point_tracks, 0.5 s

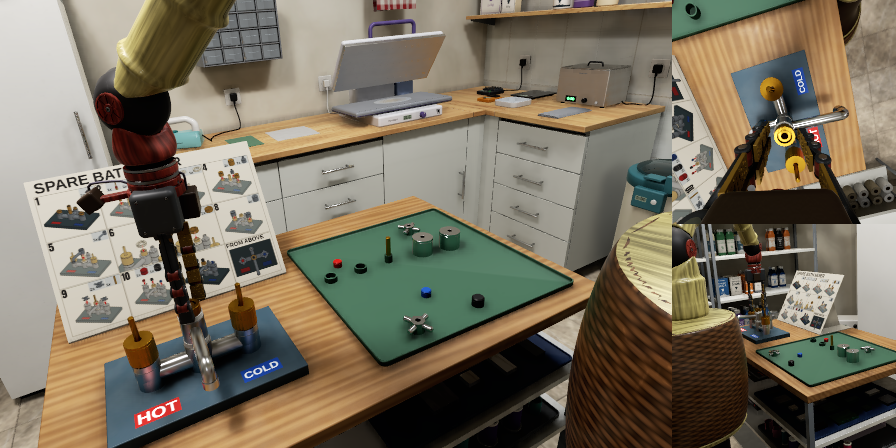R -216 108 620, 8 90 42, 23 39 -89, 44. Base. Camera 486, -7 -90 -42
0: (165.2, 222.8, 0.570)
1: (187.1, 286.3, 0.648)
2: (183.6, 310.6, 0.592)
base: (0.000, 0.000, 0.000)

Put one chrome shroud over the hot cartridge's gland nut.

0: (168.8, 201.8, 0.564)
1: (189.7, 266.2, 0.649)
2: (187.3, 293.9, 0.580)
base: (0.000, 0.000, 0.001)
